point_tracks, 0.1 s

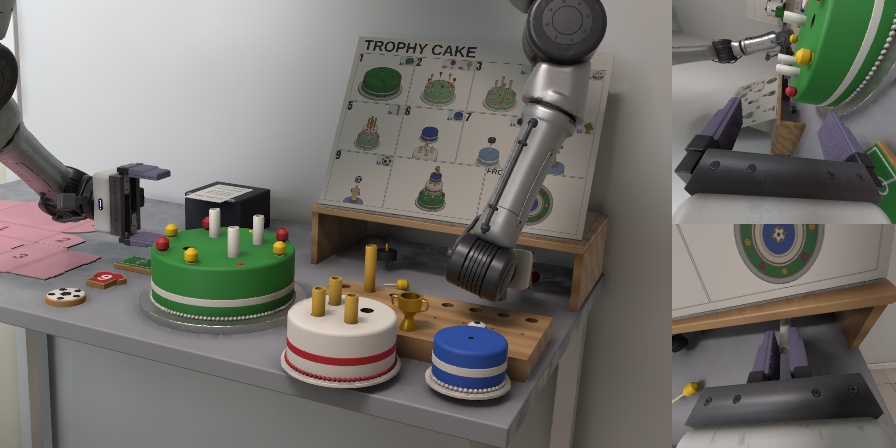R 254 59 1337, 38 2 93, 92 14 -38, 14. L -274 -25 1393, 92 14 -37, -4 96 26, 94. Base. Camera 465, 4 -96 -26
0: (489.2, 265.2, 1.226)
1: (495.5, 261.4, 1.344)
2: (518.5, 265.0, 1.331)
10: (93.0, 197.1, 1.437)
11: (157.4, 242.4, 1.408)
12: (156.3, 170.6, 1.378)
base: (0.000, 0.000, 0.000)

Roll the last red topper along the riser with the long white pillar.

0: (487.4, 264.4, 1.200)
1: (495.4, 262.3, 1.317)
2: (515.3, 265.5, 1.306)
10: (92.9, 197.1, 1.437)
11: (157.4, 242.5, 1.408)
12: (156.3, 170.7, 1.377)
